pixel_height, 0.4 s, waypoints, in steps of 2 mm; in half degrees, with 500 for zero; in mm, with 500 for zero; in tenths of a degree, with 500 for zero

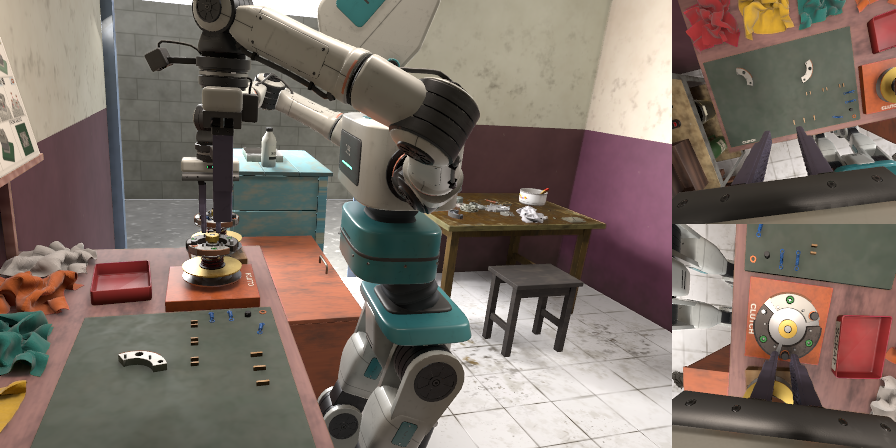R -277 374 1160, 0 100 0, -97 0 -24, 22. L -147 191 685, 0 100 0, -19 0 98, 44. Base. Camera 1368, 2 29 96, 100 -7 0

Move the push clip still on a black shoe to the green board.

R210227496500500501500 L222207588 B500500500
